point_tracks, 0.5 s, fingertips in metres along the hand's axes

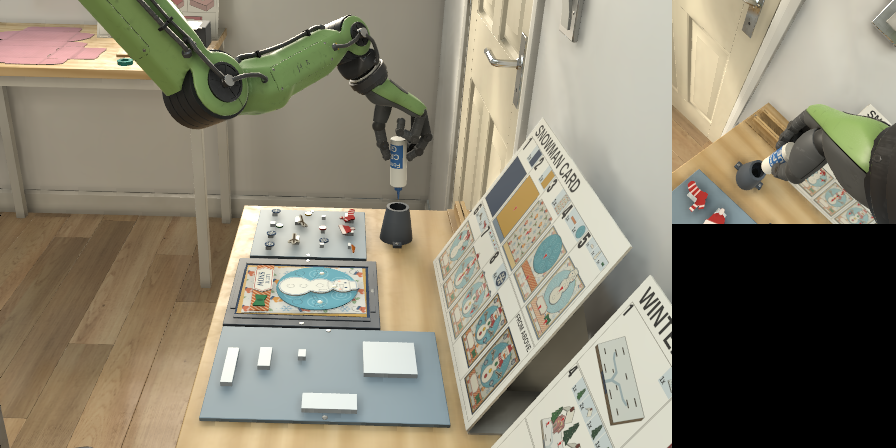R 108 -124 1335, -2 91 42, 98 -6 17, 21, tips 16 27 124, 24 63 126, 6 65 125, -10 42 57. Base. Camera 645, 2 -89 -45
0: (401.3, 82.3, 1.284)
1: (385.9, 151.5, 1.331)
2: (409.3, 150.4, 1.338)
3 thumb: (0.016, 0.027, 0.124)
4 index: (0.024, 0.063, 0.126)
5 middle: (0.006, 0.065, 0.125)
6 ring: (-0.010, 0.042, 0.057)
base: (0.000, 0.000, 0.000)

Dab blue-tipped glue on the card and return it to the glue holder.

0: (400.8, 105.7, 1.302)
1: (389.9, 172.7, 1.352)
2: (404.5, 171.7, 1.357)
3 thumb: (0.016, 0.035, 0.123)
4 index: (0.023, 0.059, 0.124)
5 middle: (0.006, 0.062, 0.125)
